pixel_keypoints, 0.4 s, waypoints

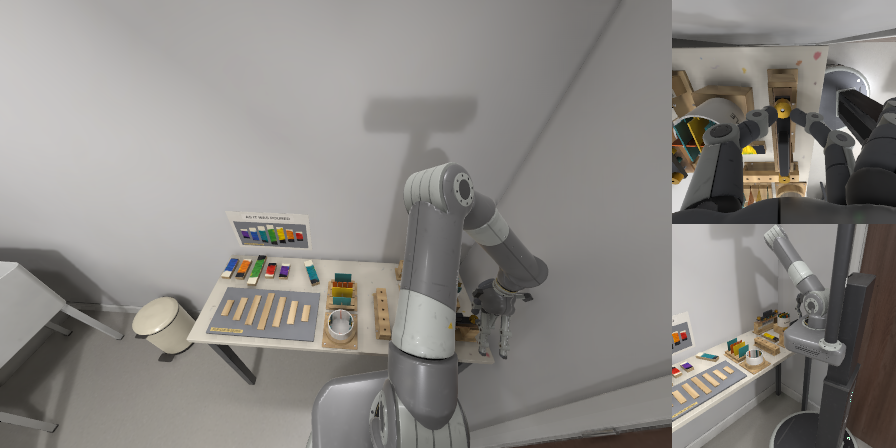R 501 323 791, 0 74 67, -13 67 -73, 16, tips 0 -21 176, 30 125 157, 0 18 178, -30 125 157. Base. Camera 922, 0 -74 -67

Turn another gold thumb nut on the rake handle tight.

R655611509636632503642641514t500500500i500501499m500499500r500500500 B500500500
